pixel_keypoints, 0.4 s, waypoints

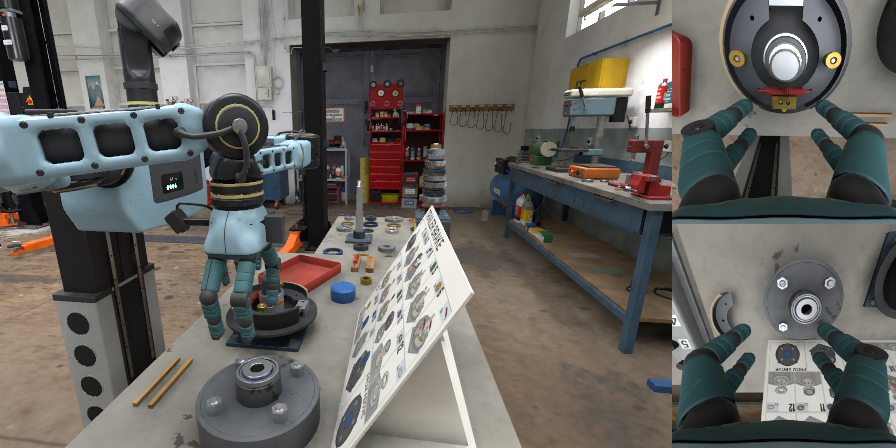R -111 107 450, 1 97 25, 15 -25 96, 69, tips 19 -42 131, 19 43 131, -19 42 131, -19 -43 131. L -197 99 759, 1 97 26, -15 26 -95, 65, tips 19 40 131, 19 -40 131, -19 -40 131, -19 40 131. Base. Camera 1258, -1 -97 -25

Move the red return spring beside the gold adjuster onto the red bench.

R403487500396652505422604496t500500500i500500500m500500500r500500500 L402521518399616513416588519t500500500i500500500m500500500r500500500 B500500500
